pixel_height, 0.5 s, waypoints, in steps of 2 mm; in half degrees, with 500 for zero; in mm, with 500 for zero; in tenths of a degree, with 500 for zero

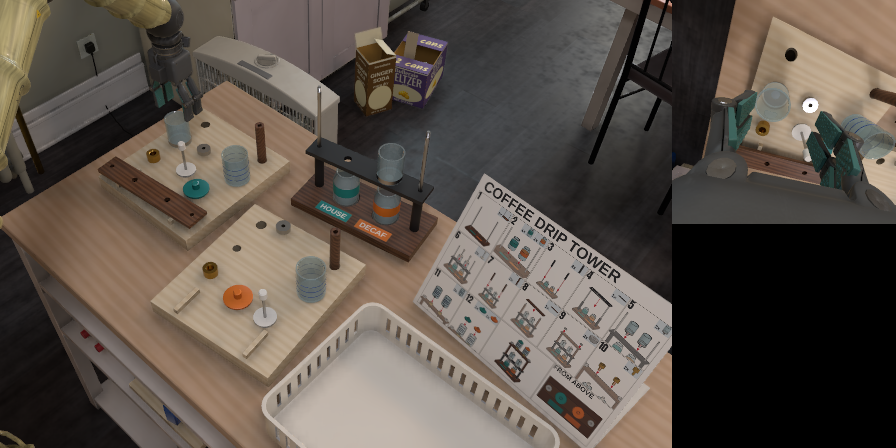R -344 1072 1323, 1 100 0, 82 -1 -57, 77. Base. Camera 2089, 1 75 67, 100 -2 0

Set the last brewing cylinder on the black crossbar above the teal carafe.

R173107499501500501500 B500500500
